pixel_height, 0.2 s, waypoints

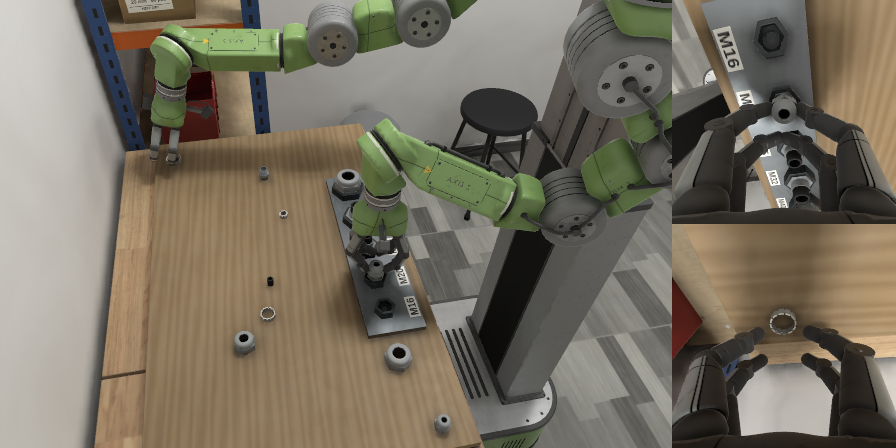R -380 783 980, -29 96 -3, 12 0 -99, 42, tips 18 -28 146, 18 29 146, -18 29 146, -18 -28 146. L 81 771 650, 0 100 -1, -100 0 2, 21, tips 19 18 146, 18 -19 146, -18 -7 142, -18 5 141. Base. Camera 832, 1 72 69, 100 -1 0

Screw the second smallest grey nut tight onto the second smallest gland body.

R163148049500500500501t500499500i500500500m500500500r500500500 L380260060501555500485t500484494i500523490m500508496r500492496 B500500500
